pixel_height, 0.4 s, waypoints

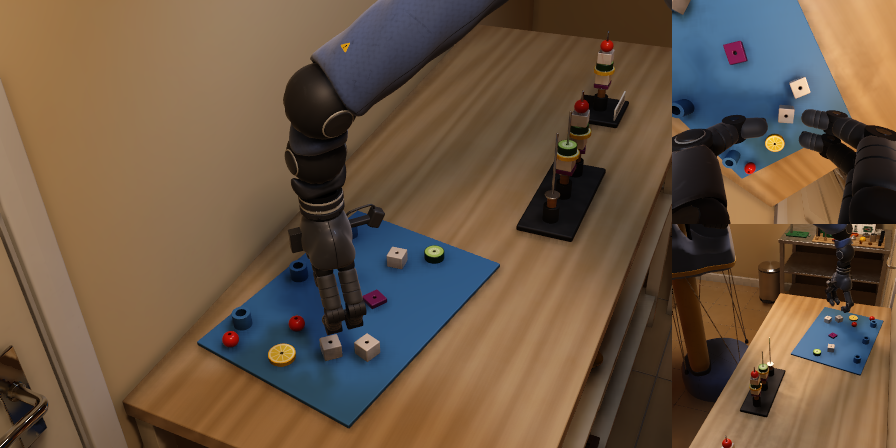R -69 807 918, 0 100 0, 28 0 -96, 38, tips 0 -31 159, 15 30 160, -15 30 160. Base. Camera 897, -5 58 81, 100 8 0

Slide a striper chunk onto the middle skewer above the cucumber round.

R328326063500500501501t500500500i500500500m500500500 B500500500
